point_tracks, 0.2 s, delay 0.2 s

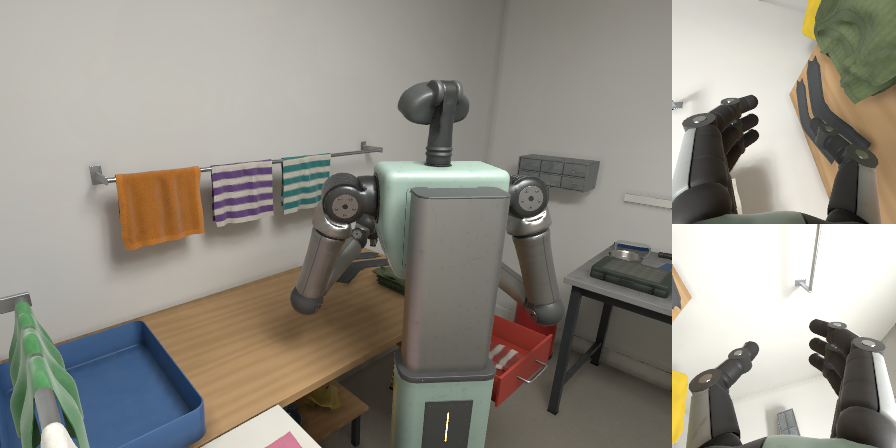R 391 -21 1653, -41 -51 76, 12 -85 -51, 59, tips 0 -39 145, 23 37 146, 0 38 146, -23 38 146. L 163 27 1639, 23 12 96, -11 99 -10, 59, tips 0 39 145, 23 -38 147, 0 -38 146, -23 -38 146. Base. Camera 1550, 1 -95 -30
0: (449.3, 233.4, 1.562)
1: (428.6, 226.2, 1.673)
2: (433.2, 209.5, 1.633)
3: (0.000, -0.039, 0.145)
4: (0.023, 0.037, 0.146)
5: (0.000, 0.038, 0.146)
6: (-0.023, 0.038, 0.146)
10: (370.8, 226.2, 1.524)
11: (374.2, 239.4, 1.635)
12: (376.2, 220.0, 1.643)
13: (0.000, 0.039, 0.145)
14: (0.023, -0.038, 0.147)
15: (0.000, -0.038, 0.146)
16: (-0.023, -0.038, 0.146)
base: (0.000, 0.000, 0.000)

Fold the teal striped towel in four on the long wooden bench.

10: (370.8, 226.2, 1.524)
11: (374.2, 239.4, 1.636)
12: (376.2, 219.9, 1.644)
14: (0.023, -0.037, 0.147)
15: (0.000, -0.037, 0.146)
16: (-0.023, -0.037, 0.147)
base: (0.002, 0.000, 0.232)
